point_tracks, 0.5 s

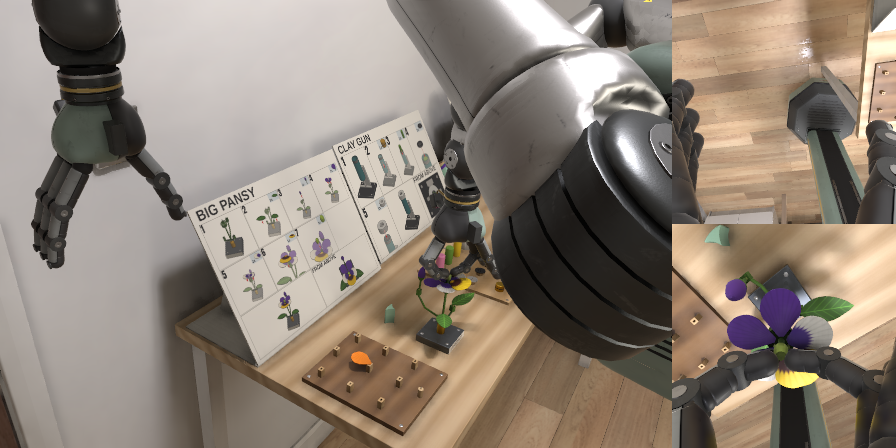R 208 96 988, -3 89 46, 93 -15 35, 4, tips 0 -13 129, 23 91 139, 0 8 130, -23 88 141. L -252 2 622, -3 89 45, 74 -28 61, 126, tips 0 76 145, 23 -74 147, 0 -74 147, -23 -74 147. Base. Camera 667, 3 -89 -45
0: (457.7, 216.8, 0.933)
1: (443.4, 276.7, 0.984)
2: (454.5, 274.3, 0.992)
3: (0.000, -0.013, 0.129)
4: (0.023, 0.091, 0.139)
5: (0.000, 0.008, 0.130)
6: (-0.023, 0.088, 0.141)
10: (97.2, 122.5, 0.569)
11: (173.6, 207.6, 0.667)
12: (47.3, 244.3, 0.578)
13: (0.000, 0.076, 0.145)
14: (0.023, -0.074, 0.147)
15: (0.000, -0.074, 0.147)
16: (-0.023, -0.074, 0.147)
base: (0.000, 0.000, 0.000)

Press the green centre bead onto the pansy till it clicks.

0: (457.8, 216.2, 0.932)
1: (440.1, 276.9, 0.981)
2: (457.9, 273.1, 0.994)
3: (0.000, -0.021, 0.129)
4: (0.023, 0.094, 0.137)
5: (0.000, 0.017, 0.130)
6: (-0.023, 0.093, 0.137)
10: (97.3, 122.3, 0.569)
11: (173.7, 207.4, 0.667)
12: (47.4, 244.1, 0.578)
